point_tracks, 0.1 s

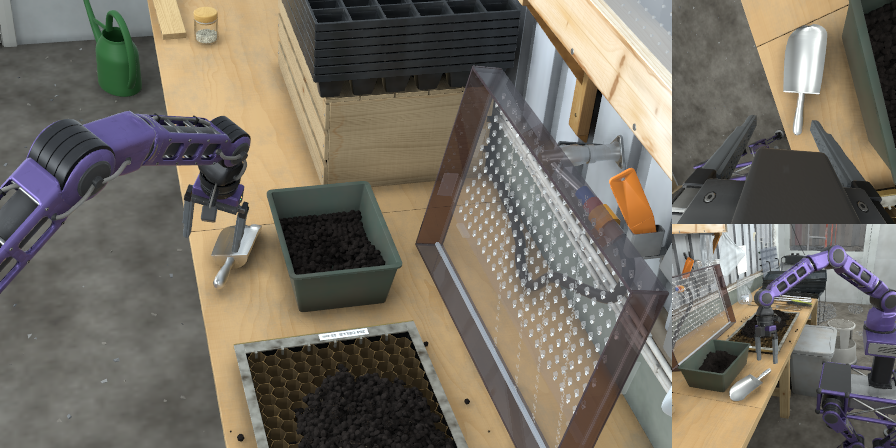R -222 24 2001, -17 65 74, 96 29 -4, 80. Camera 1320, 3 -80 -59
0: (217.0, 191.6, 1.912)
1: (184.3, 228.5, 2.003)
2: (237.5, 244.7, 2.000)

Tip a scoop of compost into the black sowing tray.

0: (202.4, 182.8, 1.881)
1: (169.6, 220.8, 1.971)
2: (223.6, 237.4, 1.968)
